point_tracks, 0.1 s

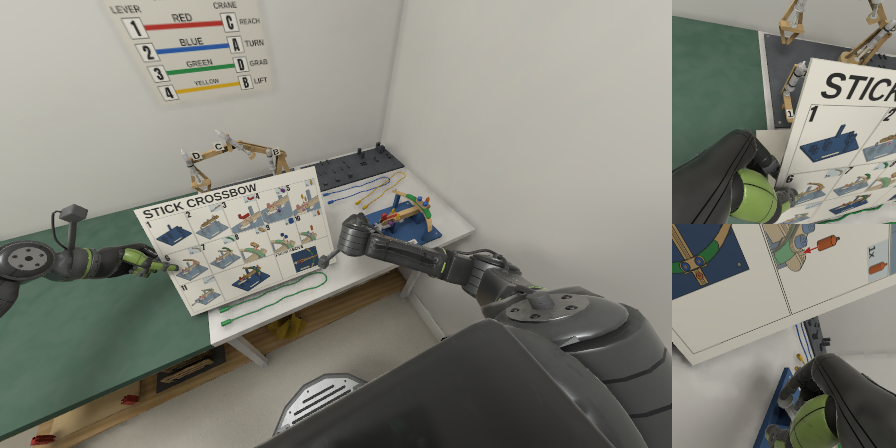R 85 46 719, 51 38 77, -41 -68 61, 18, tips 15 24 124, 15 70 126, 6 43 74, -10 40 66, -21 39 59. L -399 102 550, 79 40 47, 39 25 -88, 0, tips 16 -38 124, 17 -50 125, 6 -45 63, -10 -43 56, -22 -42 51. Base. Head -24 49. Camera 626, 0 -66 -75
0: (343.5, 223.2, 0.626)
1: (364.5, 241.6, 0.707)
2: (358.8, 233.1, 0.730)
3: (0.015, 0.024, 0.124)
4: (0.015, 0.070, 0.126)
5: (0.006, 0.043, 0.074)
6: (-0.010, 0.040, 0.066)
7: (-0.021, 0.039, 0.059)
10: (111.0, 247.8, 0.494)
11: (171.4, 266.4, 0.541)
12: (173.4, 263.0, 0.559)
13: (0.016, -0.038, 0.124)
14: (0.017, -0.050, 0.125)
15: (0.006, -0.045, 0.063)
16: (-0.010, -0.043, 0.056)
17: (-0.022, -0.042, 0.051)
base: (0.000, 0.000, 0.000)
head: (-0.421, 0.850)

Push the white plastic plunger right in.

0: (347.2, 222.2, 0.629)
1: (367.7, 240.7, 0.709)
2: (361.9, 232.2, 0.732)
3: (0.015, 0.023, 0.124)
7: (-0.021, 0.039, 0.060)
10: (111.5, 248.0, 0.495)
11: (171.7, 266.7, 0.542)
12: (173.7, 263.3, 0.560)
13: (0.014, -0.053, 0.119)
14: (0.019, -0.037, 0.119)
16: (-0.010, -0.043, 0.055)
